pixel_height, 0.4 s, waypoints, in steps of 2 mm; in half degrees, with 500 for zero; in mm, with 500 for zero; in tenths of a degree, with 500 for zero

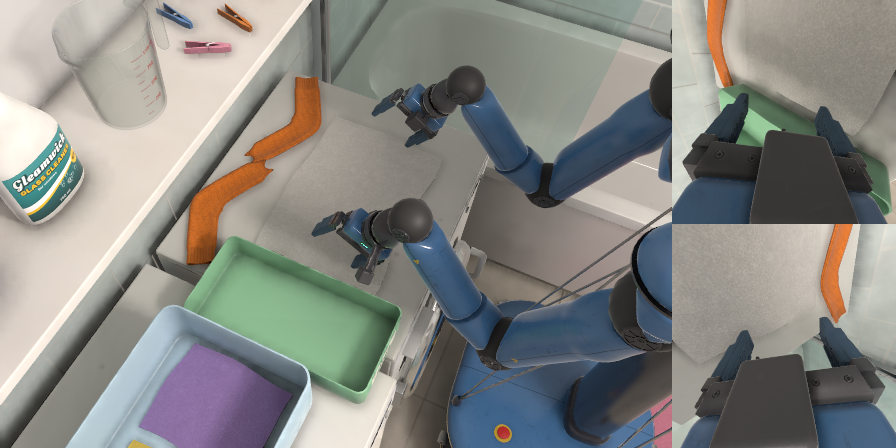R 127 1049 913, -53 81 26, -73 -59 35, 94. L 2 1048 607, -53 81 26, 73 59 -35, 94. Base. Camera 1995, 0 85 53, 100 0 0

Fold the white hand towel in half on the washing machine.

R385124469489504492482 L327241469501498487482 B500500500
